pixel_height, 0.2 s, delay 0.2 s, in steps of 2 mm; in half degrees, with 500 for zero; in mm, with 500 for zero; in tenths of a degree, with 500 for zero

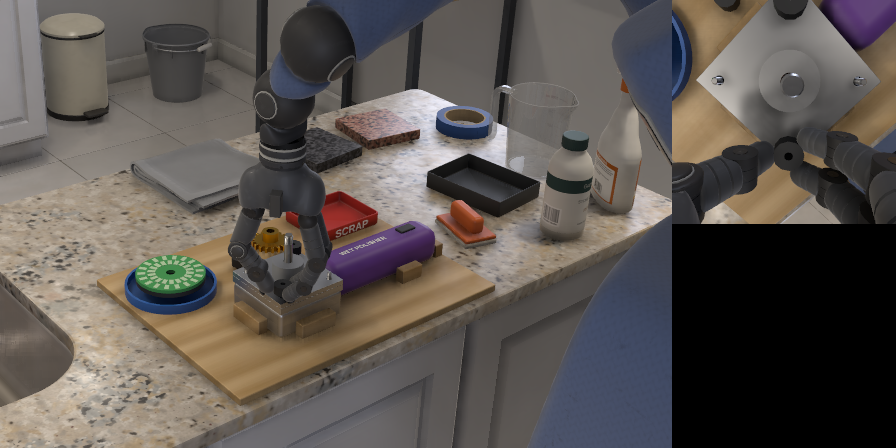R -42 776 1285, 0 100 0, 99 0 -14, 14, tips 0 -18 176, 15 20 178, -15 16 178. Base. Camera 1784, 2 47 88, 100 -4 0

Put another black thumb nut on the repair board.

R279280505500429500486t500509497i500491497m500495498 B500500500
